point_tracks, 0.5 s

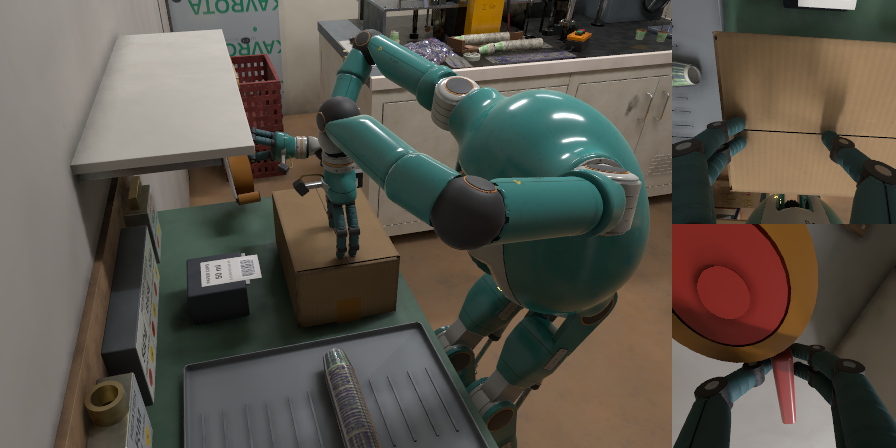R -253 -200 1341, -99 -1 -16, 14 -51 -85, 16, tips 0 -18 145, 12 14 146, -12 15 146. L 7 21 995, 1 83 55, -25 -53 81, 83, tips 0 51 146, 12 -50 146, -12 -50 146. Base. Camera 727, 0 -83 -56
0: (283.3, 146.4, 1.361)
1: (236.4, 149.4, 1.357)
2: (236.2, 140.5, 1.326)
3: (0.000, -0.018, 0.145)
4: (0.012, 0.014, 0.146)
5: (-0.012, 0.015, 0.146)
10: (338.3, 178.4, 0.928)
11: (331.9, 219.7, 1.036)
12: (345.6, 249.7, 0.953)
13: (0.000, 0.051, 0.146)
14: (0.012, -0.050, 0.146)
15: (-0.012, -0.050, 0.146)
base: (0.000, 0.000, 0.000)

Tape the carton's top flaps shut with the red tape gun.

0: (282.9, 146.4, 1.360)
1: (236.0, 147.7, 1.350)
2: (235.8, 142.5, 1.332)
3: (0.000, 0.007, 0.132)
4: (0.012, -0.005, 0.138)
5: (-0.012, -0.006, 0.137)
10: (328.7, 184.3, 0.931)
11: (323.0, 225.2, 1.038)
12: (336.6, 255.1, 0.956)
13: (0.000, 0.050, 0.146)
14: (0.012, -0.052, 0.147)
15: (-0.012, -0.046, 0.148)
base: (-0.014, 0.007, -0.011)
